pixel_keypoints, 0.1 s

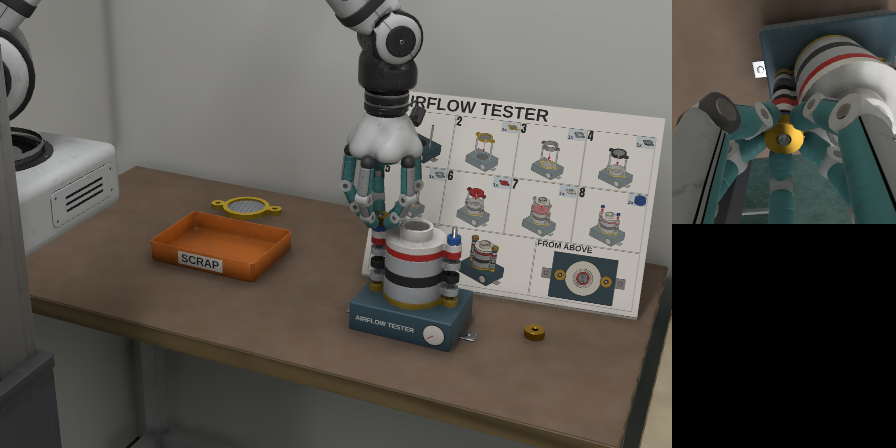R 63 -14 1341, -3 91 40, 9 40 -91, 22, tips 0 -18 147, 18 -4 146, 9 17 147, -13 14 147, -18 -8 147. Camera 690, 2 -91 -40

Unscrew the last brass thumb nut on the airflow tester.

R548362500540478494548488506t500517490i480504488m489477485r518482486l522512485
